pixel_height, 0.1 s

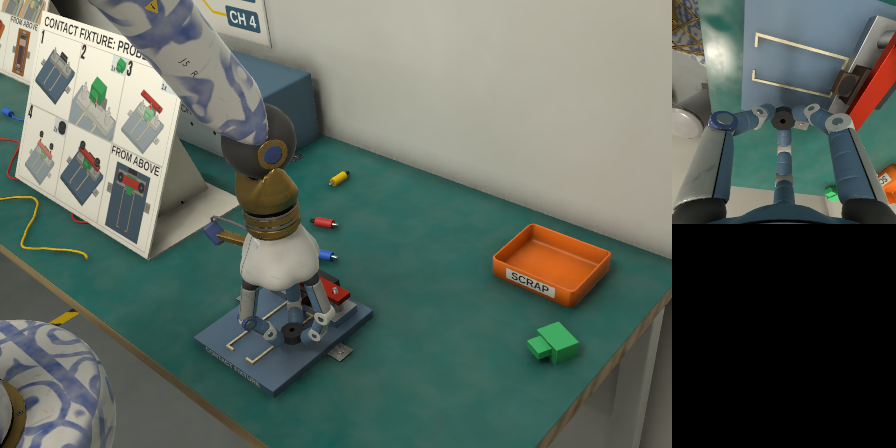R -116 600 663, -1 100 0, 87 0 49, 22, tips 0 -20 146, 14 11 147, -16 10 146. Base. Camera 651, -6 57 82, 99 11 0

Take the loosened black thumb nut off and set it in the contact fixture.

R293340033500507500485t500513494i484490491m514492493 B500500500
